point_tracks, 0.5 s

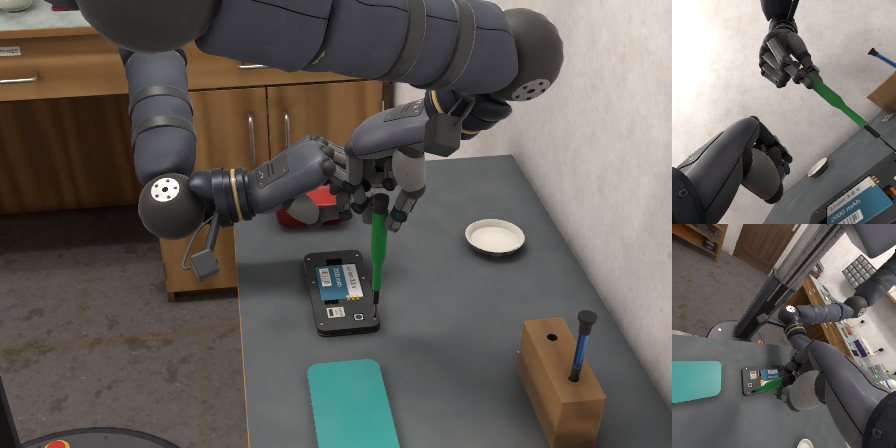R 46 -7 855, 0 78 62, -87 -31 38, 1, tips 13 38 124, 15 62 125, 7 45 62, -10 43 56, -21 40 52. L 41 -23 985, 85 29 44, -51 69 52, 0, tips 21 -44 81, 17 -48 124, 6 -44 74, -10 -40 66, -23 -38 60. Base. Camera 1489, -1 -83 -56
0: (387.1, 109.6, 0.781)
1: (391.5, 219.4, 0.851)
2: (372.6, 213.0, 0.859)
3: (0.013, 0.038, 0.124)
4: (0.015, 0.062, 0.125)
5: (0.007, 0.045, 0.062)
6: (-0.010, 0.043, 0.056)
7: (-0.021, 0.040, 0.052)
10: (277.2, 167.7, 0.932)
11: (366.7, 208.3, 0.990)
12: (376.1, 195.9, 0.979)
13: (0.021, -0.044, 0.081)
14: (0.017, -0.048, 0.124)
15: (0.006, -0.044, 0.074)
16: (-0.010, -0.040, 0.066)
17: (-0.023, -0.038, 0.060)
base: (0.000, 0.000, 0.000)

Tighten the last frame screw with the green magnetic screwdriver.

0: (384.4, 113.9, 0.781)
1: (389.7, 224.0, 0.850)
2: (373.2, 216.2, 0.860)
3: (0.017, 0.056, 0.117)
4: (0.018, 0.043, 0.118)
5: (0.007, 0.044, 0.063)
6: (-0.010, 0.042, 0.057)
7: (-0.020, 0.040, 0.053)
10: (277.6, 167.9, 0.932)
11: (367.0, 208.6, 0.990)
12: (376.5, 196.1, 0.979)
14: (0.017, -0.048, 0.125)
15: (0.006, -0.044, 0.075)
